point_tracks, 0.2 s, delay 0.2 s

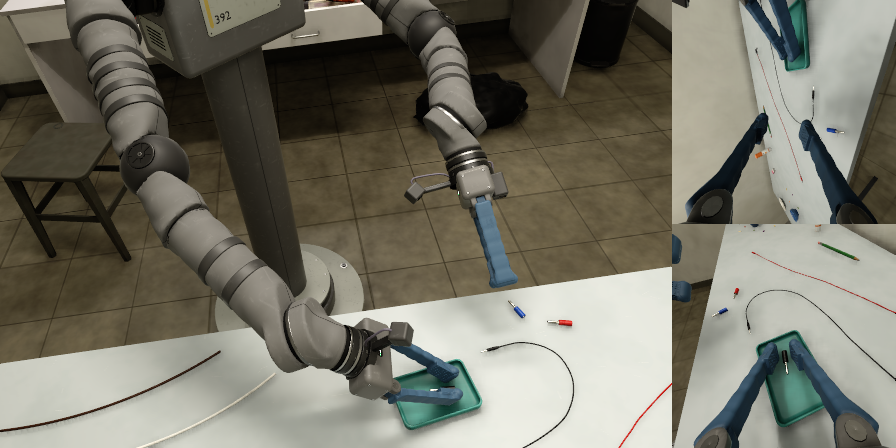R 165 236 754, 85 38 38, -1 71 -70, 18. L 247 78 767, 24 95 -18, 22 13 97, 50. Camera 740, -8 -70 -71
0: (380.4, 361.1, 0.709)
1: (444.9, 371.6, 0.767)
2: (448.7, 395.6, 0.741)
10: (477.0, 199.2, 0.789)
11: (498.2, 275.7, 0.800)
12: (502.5, 274.1, 0.733)

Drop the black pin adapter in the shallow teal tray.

0: (347.7, 332.7, 0.686)
1: (416.1, 337.4, 0.753)
2: (420.9, 378.3, 0.708)
10: (476.9, 199.2, 0.789)
11: (498.1, 275.7, 0.800)
12: (502.4, 274.1, 0.733)
